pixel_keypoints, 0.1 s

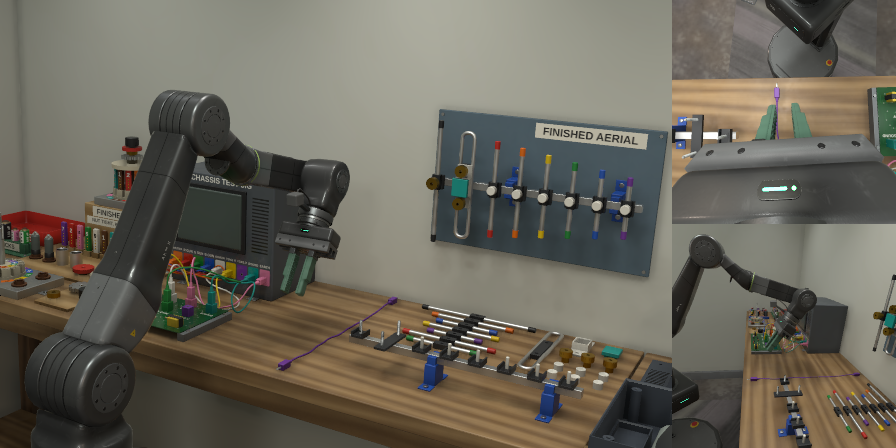R -80 119 1637, -28 92 -28, -90 -15 41, 21. Base. Camera 644, 4 -97 -24

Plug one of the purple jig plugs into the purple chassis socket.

R485552503471640495452633497 B500500500
